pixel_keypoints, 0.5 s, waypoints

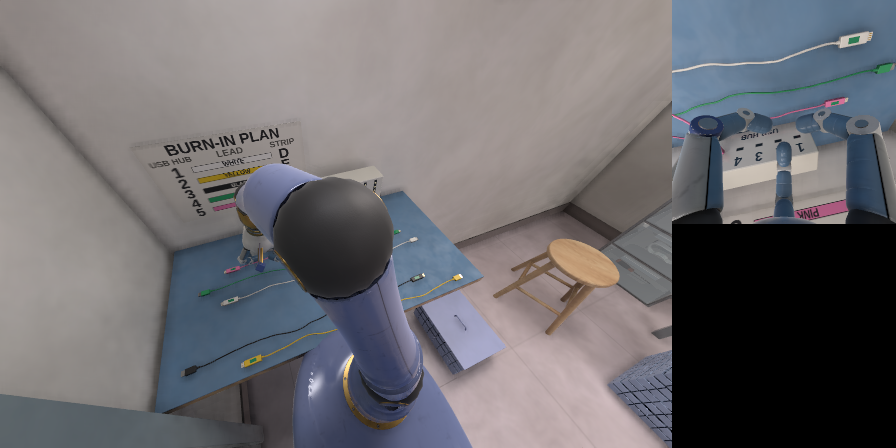R -212 92 660, -17 57 80, -93 -36 5, 30, tips 0 -23 132, 20 11 133, -20 12 133. Base. Camera 1419, 0 -69 -73

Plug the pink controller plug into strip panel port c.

R389505551411542541392547522t500501500i501500500m500500500
